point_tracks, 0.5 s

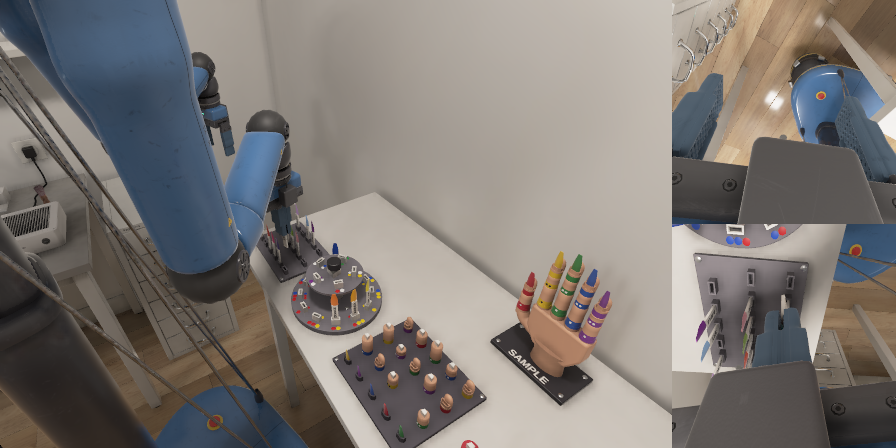R -116 8 850, 5 81 58, -71 44 -55, 2. L -346 -229 1148, 5 81 58, 76 35 -55, 94. Base. Camera 634, -5 -81 -58
0: (274.6, 178.5, 0.780)
1: (286.1, 224.4, 0.856)
2: (278.1, 229.0, 0.843)
10: (208.2, 105.5, 1.078)
11: (229.7, 150.3, 1.116)
12: (206.9, 141.2, 1.179)
base: (0.000, 0.000, 0.000)

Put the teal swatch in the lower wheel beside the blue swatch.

0: (295.3, 171.0, 0.765)
1: (300.6, 218.2, 0.843)
2: (302.0, 223.4, 0.827)
10: (208.3, 105.5, 1.078)
11: (229.8, 150.3, 1.116)
12: (206.9, 141.1, 1.179)
